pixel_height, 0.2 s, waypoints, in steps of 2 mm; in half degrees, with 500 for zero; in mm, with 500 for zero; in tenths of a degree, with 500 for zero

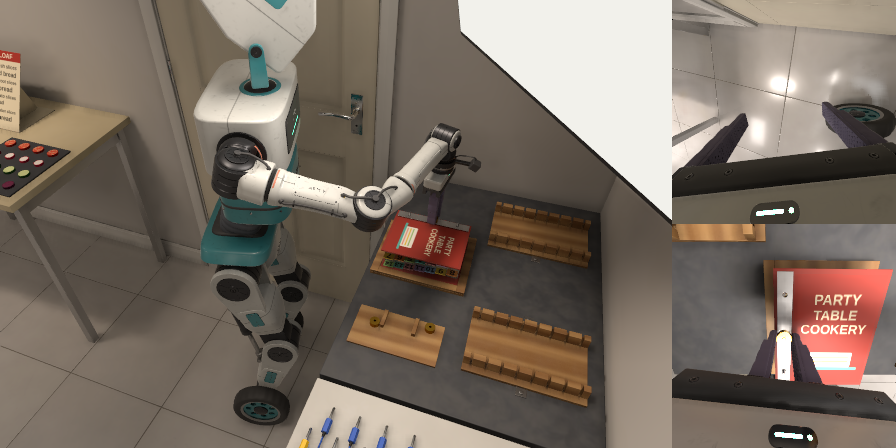R 264 942 1084, 0 100 0, -48 0 -88, 25. L -415 1467 1481, -34 94 3, 94 34 -5, 128. Base. Camera 1860, -1 67 75, 100 2 0

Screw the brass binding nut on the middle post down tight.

R433215459501511500475 L240250197 B500500500
